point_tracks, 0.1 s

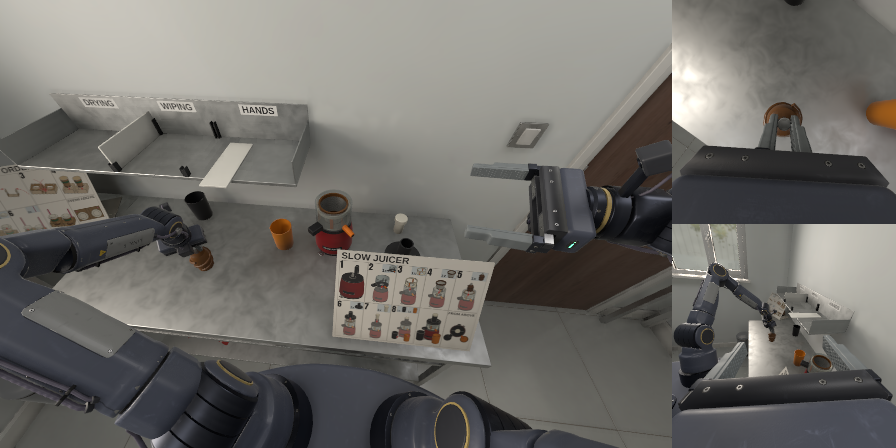R 213 -38 367, -92 -16 36, 33 -82 47, 110. L -453 80 783, -17 36 92, 90 -33 30, 17. Base. Head 6 48. Camera 1597, 0 -66 -75
0: (578.8, 209.4, 0.323)
1: (473.9, 234.4, 0.336)
2: (478.9, 167.3, 0.397)
10: (178.2, 236.4, 0.672)
11: (199.9, 245.9, 0.788)
12: (187.6, 250.1, 0.777)
base: (0.000, 0.000, 0.000)
head: (0.105, 0.845)

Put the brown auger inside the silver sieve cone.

0: (579.0, 209.4, 0.323)
1: (474.1, 234.5, 0.336)
2: (479.1, 167.3, 0.397)
10: (191.3, 230.3, 0.655)
11: (209.8, 241.8, 0.769)
12: (203.0, 243.8, 0.763)
